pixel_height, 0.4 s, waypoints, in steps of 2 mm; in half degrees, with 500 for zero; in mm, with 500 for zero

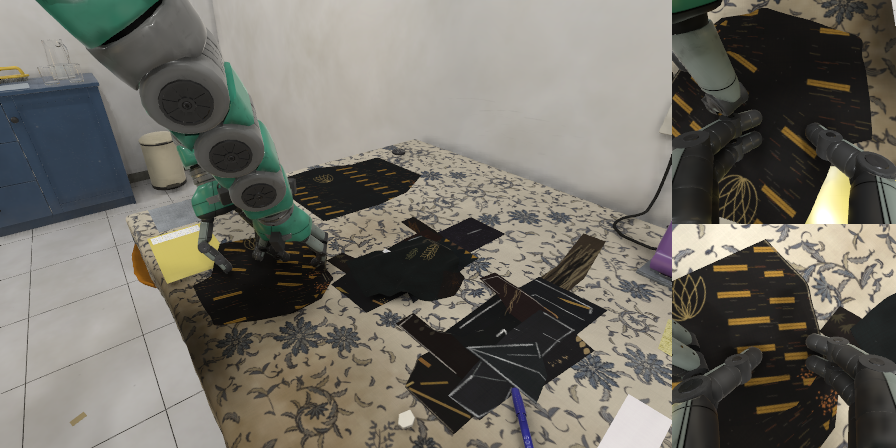R -73 403 555, 15 89 43, 98 -10 -14, 41, tips 0 -30 145, 12 29 147, -12 29 147. L -179 402 548, 30 89 -35, -86 10 -50, 41, tips 0 29 146, 12 -29 146, -12 -29 146. Camera 1180, -1 52 86, 100 1 0

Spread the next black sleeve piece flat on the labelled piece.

R299259384500500500499t500500500i500500500m500500500 L241262384500500500501t500500499i500500500m500501500
